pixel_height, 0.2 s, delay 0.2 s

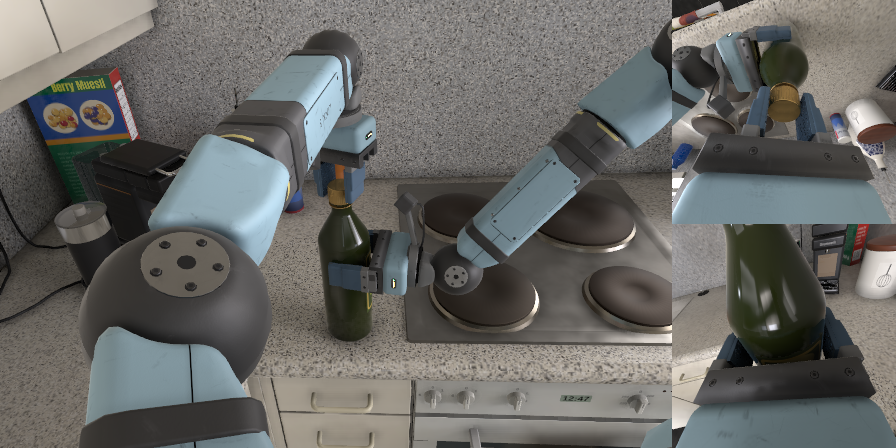R -19 461 584, -97 -1 24, 24 0 97, 77. L -16 334 583, 0 100 0, -87 0 50, 34. Camera 613, -4 56 83, 100 7 0

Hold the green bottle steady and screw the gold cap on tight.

R342256151499500500490 L338187277500601500490
